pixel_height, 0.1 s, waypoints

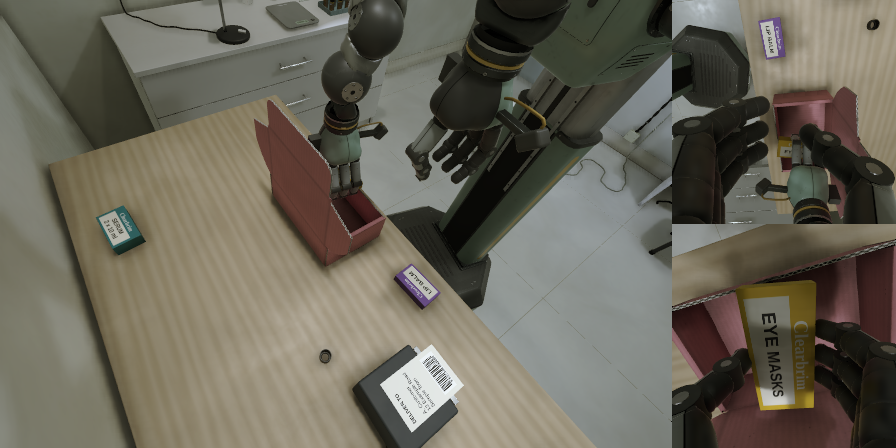R 43 509 460, 0 100 1, 40 1 -92, 50, tips 0 -36 145, 23 32 147, 0 32 147, -23 32 147. L 173 311 321, 0 100 1, -90 0 -43, 26, tips 0 22 144, 23 -21 146, 0 -21 146, -23 -21 147. Base. Camera 625, 8 82 56, 100 -10 0

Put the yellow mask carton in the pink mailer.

R338191118500480500486t500513497i500494499m500492499r500492499 L436165314500501502499t500500500i500500500m500500500r500499500
